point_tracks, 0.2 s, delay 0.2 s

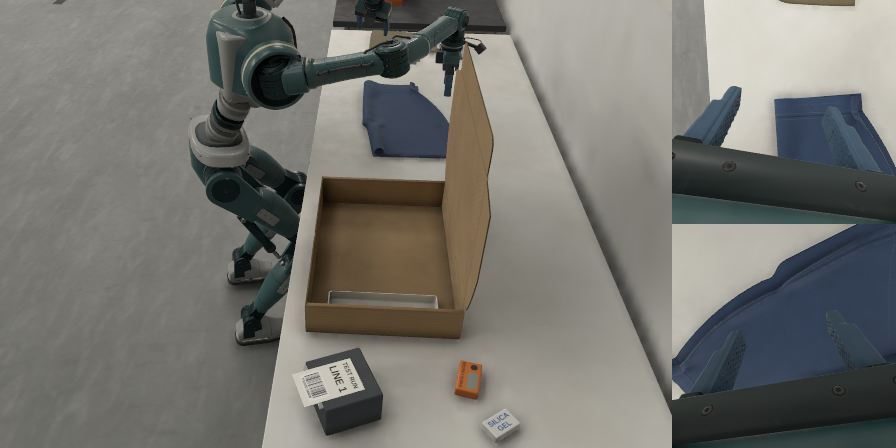R 343 -424 1959, 0 80 60, -13 60 -79, 79. L 124 -654 2126, 4 34 94, 94 31 -16, 79. Base. Camera 1811, 1 -79 -61
0: (451.0, 47.6, 1.886)
1: (446.4, 78.5, 1.998)
2: (446.7, 92.2, 1.920)
10: (372.5, 3.1, 2.013)
11: (386.2, 31.0, 2.118)
12: (358.0, 23.3, 2.134)
base: (0.000, 0.000, 0.000)

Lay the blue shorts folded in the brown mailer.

0: (450.9, 47.6, 1.887)
1: (446.4, 78.4, 1.998)
2: (446.6, 92.1, 1.920)
10: (372.4, 3.2, 2.014)
11: (386.1, 31.0, 2.119)
12: (357.9, 23.3, 2.134)
base: (-0.001, -0.005, 0.017)
